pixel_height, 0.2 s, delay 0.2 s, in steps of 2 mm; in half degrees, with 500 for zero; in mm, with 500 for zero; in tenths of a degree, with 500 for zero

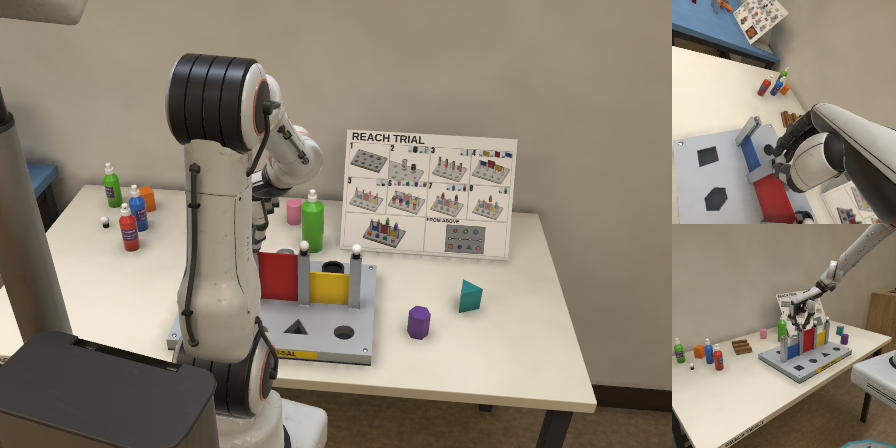R -159 785 1114, -2 100 3, -57 -4 82, 8, tips 21 50 176, 34 79 178, 8 80 178, -14 60 80, -31 59 72. Base. Camera 1736, 1 56 83, 100 -2 0

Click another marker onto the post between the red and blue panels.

R250240473500500500504t500498500i500502500m500502500r500500500l501500500 B500500500
